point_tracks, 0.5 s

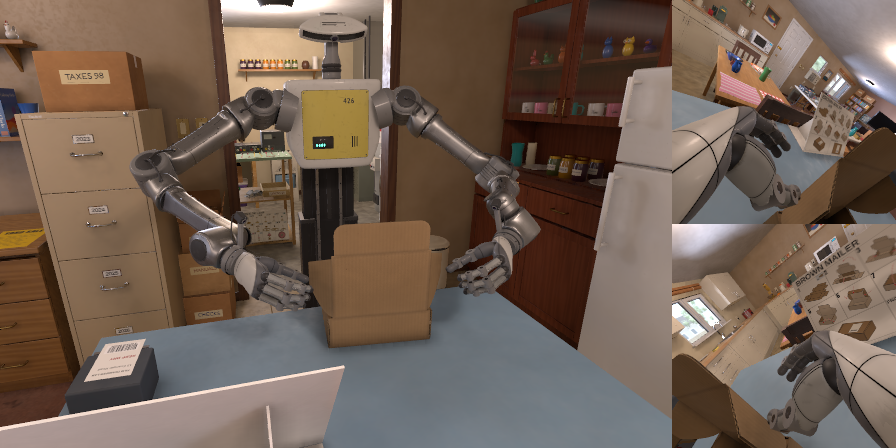R -67 125 807, 94 27 22, 12 32 -94, 48, tips 13 18 134, 25 83 135, 6 83 135, -11 84 131. L 266 106 848, -93 38 0, -13 -32 94, 48, tips 13 -19 134, 25 -83 136, 7 -83 135, -11 -84 131. Base. Camera 542, -2 -95 -31
0: (245.4, 269.0, 0.781)
1: (302.0, 276.1, 0.839)
2: (303.5, 291.4, 0.775)
3: (0.013, 0.018, 0.134)
4: (0.025, 0.083, 0.135)
5: (0.006, 0.083, 0.135)
6: (-0.011, 0.084, 0.131)
10: (508.9, 251.1, 0.847)
11: (451.3, 265.4, 0.880)
12: (464.6, 279.1, 0.815)
13: (0.013, -0.019, 0.134)
14: (0.025, -0.083, 0.136)
15: (0.007, -0.083, 0.135)
16: (-0.011, -0.084, 0.131)
base: (0.000, 0.000, 0.000)

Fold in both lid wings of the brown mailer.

0: (264.3, 262.5, 0.810)
1: (317.8, 269.9, 0.868)
2: (320.3, 284.4, 0.803)
5: (0.007, 0.083, 0.135)
10: (487.3, 248.4, 0.863)
11: (431.5, 262.6, 0.896)
12: (442.7, 275.6, 0.832)
13: (0.013, -0.018, 0.134)
14: (0.025, -0.084, 0.135)
16: (-0.011, -0.084, 0.132)
